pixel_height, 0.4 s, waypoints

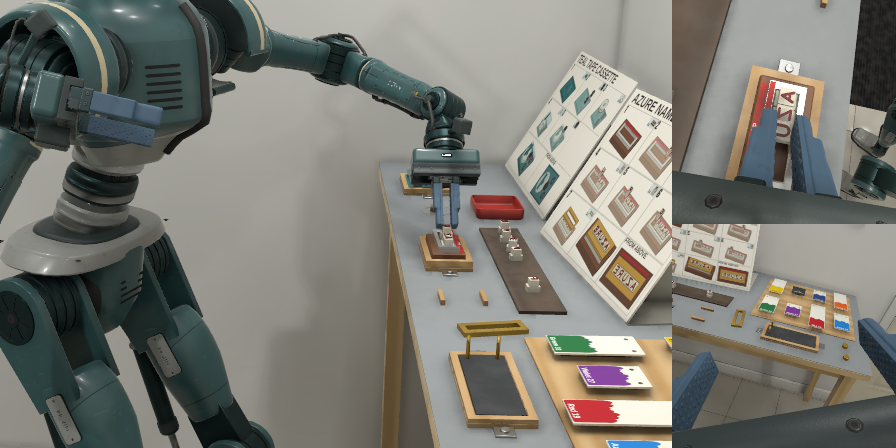R -204 239 1124, 96 24 15, 23 -39 -89, 110. L 195 488 1618, 1 77 -63, -100 0 -2, 13. Base. Camera 554, 1 29 96, 100 -3 0

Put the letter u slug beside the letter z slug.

R146126315 L446225056500500500496 B500500500
